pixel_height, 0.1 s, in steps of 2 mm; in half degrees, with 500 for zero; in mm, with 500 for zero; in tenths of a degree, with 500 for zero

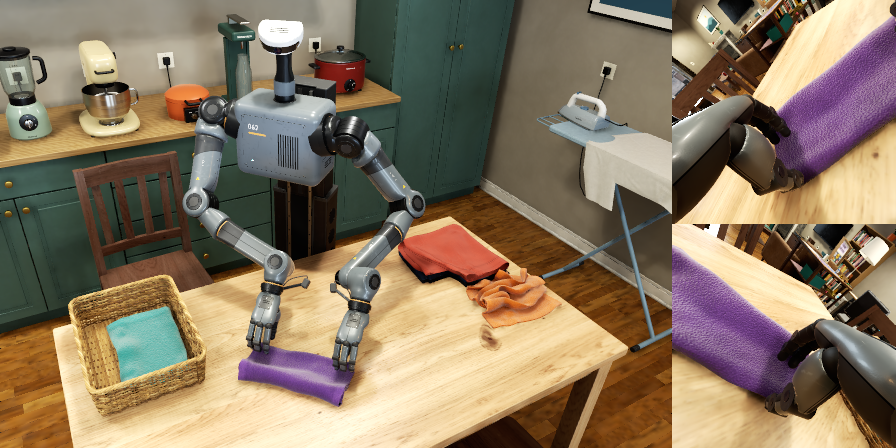R -155 1117 1165, -4 99 -12, -28 -13 -95, 49, tips 16 14 124, 26 79 125, 6 80 124, -15 79 121. L 59 1117 1106, -3 99 -12, 29 12 95, 49, tips 17 -14 124, 26 -79 125, 6 -80 124, -16 -80 121. Base. Camera 1915, 2 53 85, 100 -3 0

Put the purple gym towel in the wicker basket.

R267344395500500500501t500500500i500499500m500499500r500499500 L343358395500500500501t500500500i500500500m500501500r500500500 B500500500
